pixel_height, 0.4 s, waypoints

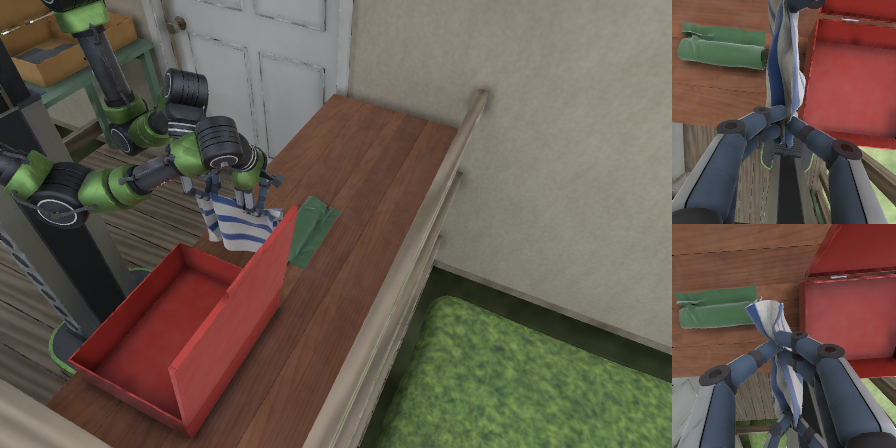R -154 707 695, 4 100 -4, -40 -2 -92, 0, tips 0 -15 143, 12 -2 145, -12 -2 146. L -271 707 747, 24 97 -8, -40 2 -92, 0, tips 0 10 143, 12 -5 147, -12 -10 144. Base. Camera 973, 3 73 68, 100 -4 0

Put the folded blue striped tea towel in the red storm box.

R256209265500500500500t500509497i500494496m500490495 L208192266500500500499t500491495i500512494m500505498 B494432495
